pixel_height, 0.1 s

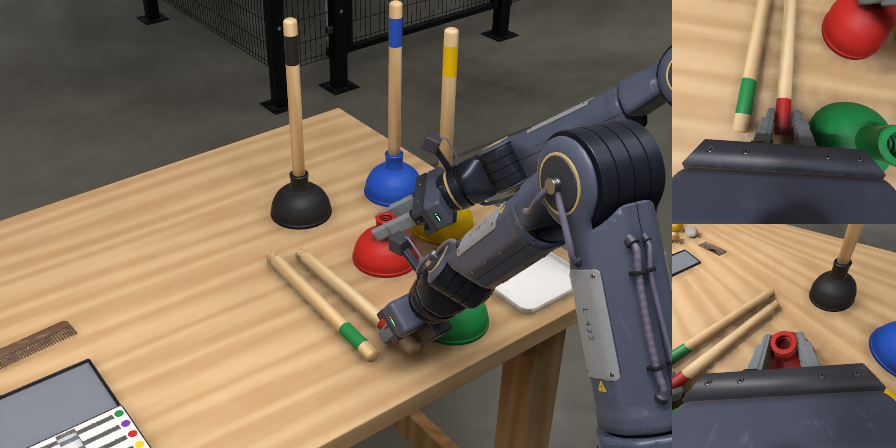R 53 803 1190, -83 54 12, 14 0 99, 35. L 64 853 990, -34 81 48, 82 0 58, 25. Camera 869, -2 56 83, 100 3 0

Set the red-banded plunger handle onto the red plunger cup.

R382224066500500500497 L395329016500500500497
